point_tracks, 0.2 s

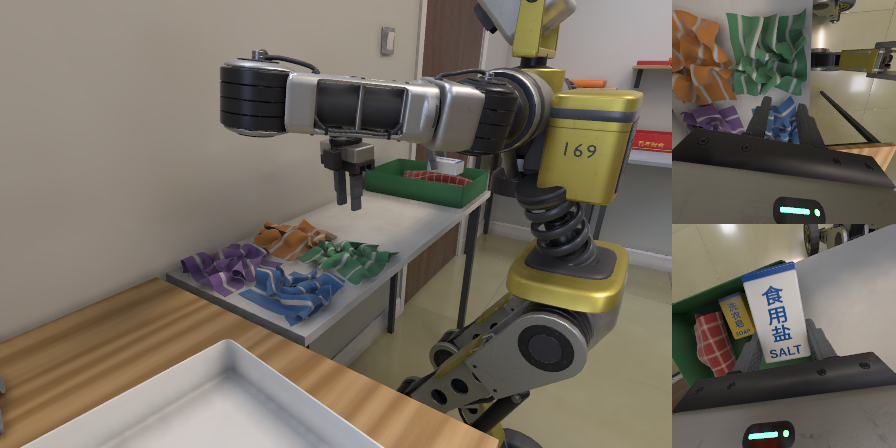R 331 -192 1324, 22 96 15, -65 26 -71, 55. L 26 -46 833, 6 91 40, 61 29 -74, 35. Base. Camera 413, 1 -94 -35
0: (430.9, 126.1, 1.306)
1: (443.3, 161.5, 1.351)
2: (432.3, 165.2, 1.297)
10: (344.8, 141.7, 0.785)
11: (356.7, 203.9, 0.813)
12: (339.4, 197.2, 0.854)
base: (0.000, 0.000, 0.000)

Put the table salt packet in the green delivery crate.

0: (433.4, 131.4, 1.316)
1: (445.1, 166.4, 1.359)
2: (436.5, 170.0, 1.311)
10: (342.6, 151.3, 0.772)
11: (356.7, 212.7, 0.807)
12: (338.2, 206.8, 0.841)
